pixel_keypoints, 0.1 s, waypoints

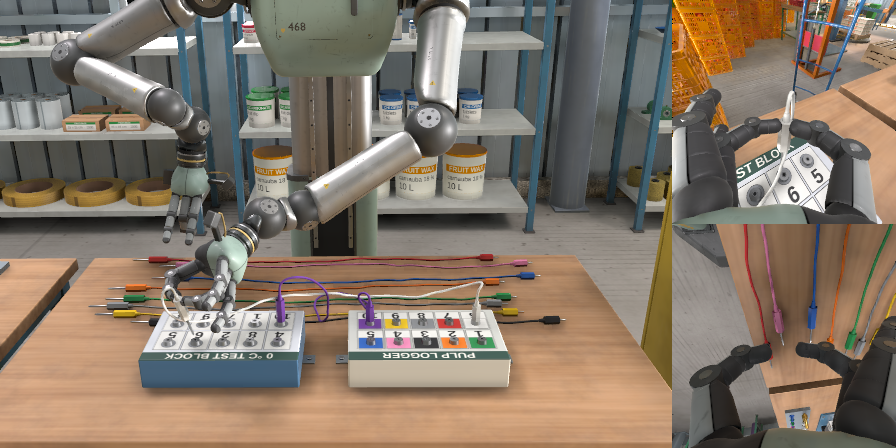R -325 13 1498, -10 95 29, -2 29 -96, 24, tips 0 -22 129, 23 102 129, 0 20 130, -23 102 129. L -250 124 1079, -52 58 -63, -83 -18 53, 7, tips 0 15 129, 23 -76 145, 0 -10 131, -23 -76 145. Base. Camera 671, -2 -92 -38

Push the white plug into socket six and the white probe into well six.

R354429500355502502350513498t500499500i500500500m500500500r500500500 L391548507340615506349619510t500488493i500500500m500519486r500500500 B500500500
